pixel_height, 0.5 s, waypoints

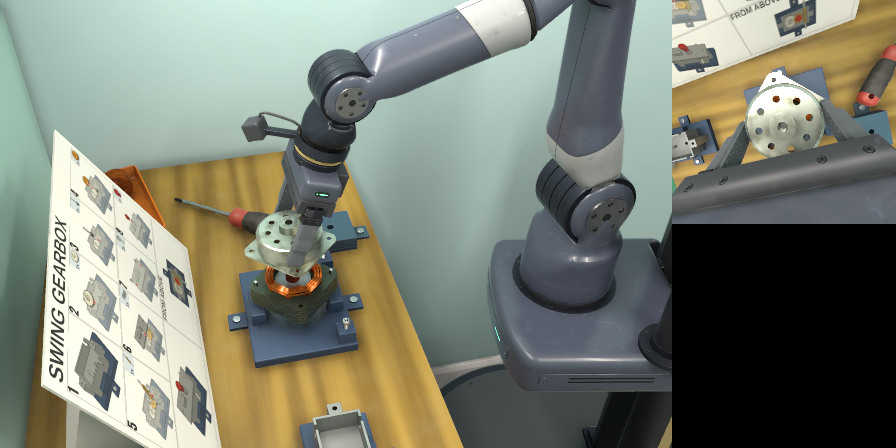R -71 638 760, -33 94 -7, -22 0 97, 89. Base. Camera 791, -1 63 77, 100 1 0

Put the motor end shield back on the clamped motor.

R288240140500500500490 B500500500
